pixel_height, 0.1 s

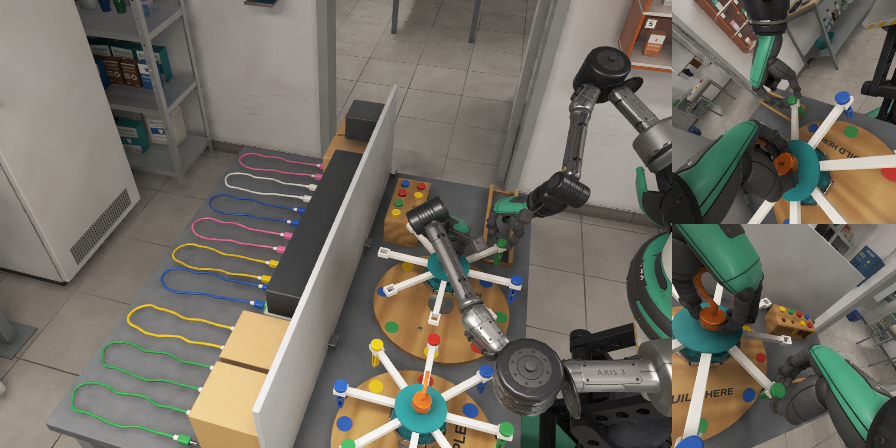R 372 874 876, 1 100 -4, -62 4 78, 18, tips 16 25 125, 24 59 126, 7 59 125, -10 43 56, -22 42 51. L 242 866 809, 0 100 1, -64 0 -77, 23, tips 17 -25 124, 23 -64 125, 3 -63 125, -12 -59 122, -28 -62 109. Base. Camera 1023, 0 68 73, 100 1 0

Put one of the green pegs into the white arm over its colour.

R500236154500500500502t500499499i499502499m500502499r500499501l501499501 L448263141499501499485t502461483i498521492m501509497r500499500l500500500 B500500500
